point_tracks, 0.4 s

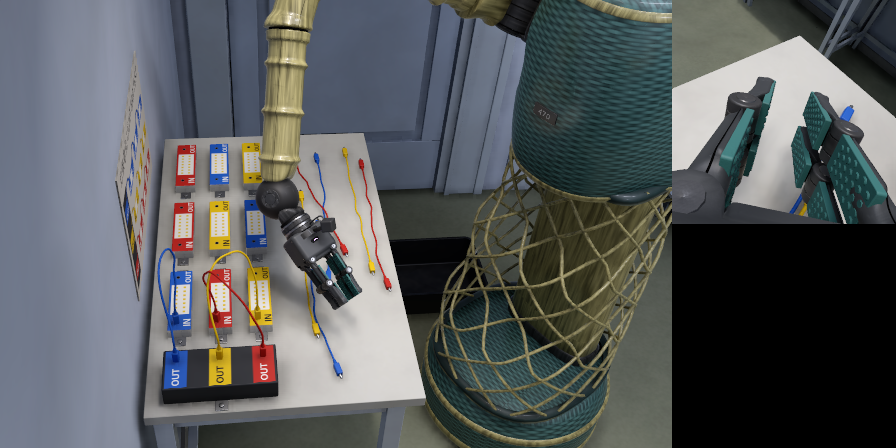R 15 136 1530, 57 82 -7, -72 45 -53, 26. Camera 1219, 4 -73 -68
0: (307.9, 242.3, 1.539)
1: (350.8, 286.5, 1.542)
2: (334.0, 298.3, 1.518)

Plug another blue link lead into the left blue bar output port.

0: (318.2, 271.4, 1.513)
1: (350.0, 325.2, 1.479)
2: (327.4, 331.8, 1.465)
